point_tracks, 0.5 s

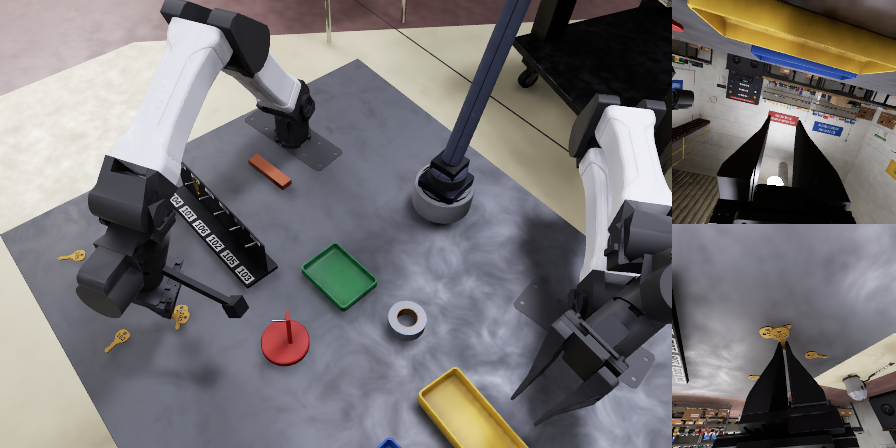R -241 126 858, -31 53 79, -17 79 -59, 5. L 225 210 691, -80 59 -14, 58 67 -46, 34. Camera 789, 1 -61 -79
0: (175.4, 271.9, 0.763)
1: (170.3, 303.1, 0.866)
2: (164.3, 318.6, 0.851)
10: (605.5, 340.8, 0.707)
11: (546.7, 423.8, 0.678)
12: (512.9, 386.0, 0.703)

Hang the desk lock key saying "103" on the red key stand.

0: (178.0, 262.7, 0.740)
1: (179.2, 301.7, 0.840)
2: (173.7, 316.0, 0.826)
10: (598.6, 337.0, 0.681)
11: (533.1, 420.4, 0.655)
12: (500.0, 380.6, 0.682)
